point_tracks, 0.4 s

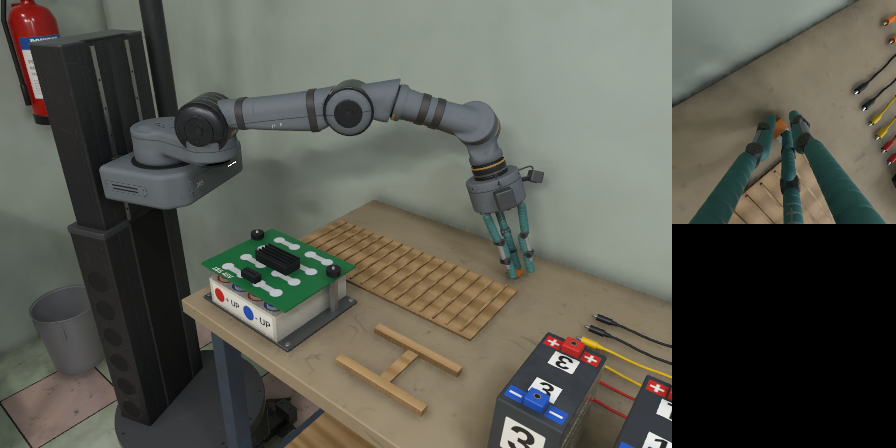R 365 85 1013, 36 90 24, 78 -15 -60, 25. Base. Camera 563, 0 -89 -46
0: (501.5, 211.0, 0.984)
1: (506.9, 266.7, 1.026)
2: (529.5, 264.5, 0.999)
base: (0.000, 0.000, 0.000)

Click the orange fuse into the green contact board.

0: (500.4, 203.5, 0.978)
1: (507.5, 259.8, 1.018)
2: (525.6, 257.7, 0.998)
